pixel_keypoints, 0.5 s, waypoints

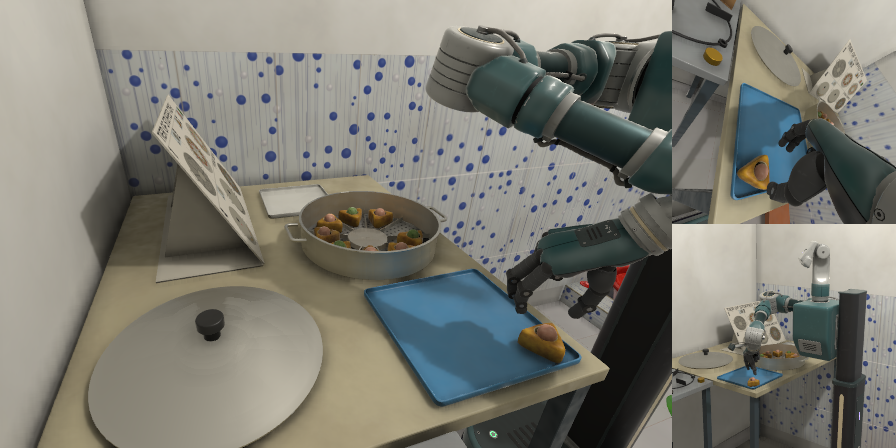R 290 111 502, -1 78 63, -97 -15 17, 54, tips 15 12 125, 24 82 126, 6 81 125, -10 40 66, -21 39 59. Base. Camera 1194, 3 -89 -45

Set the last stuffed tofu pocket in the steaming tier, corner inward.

R751535502743640501682623503t500500500i500501500m500500500r500500500l500500500 B500500500
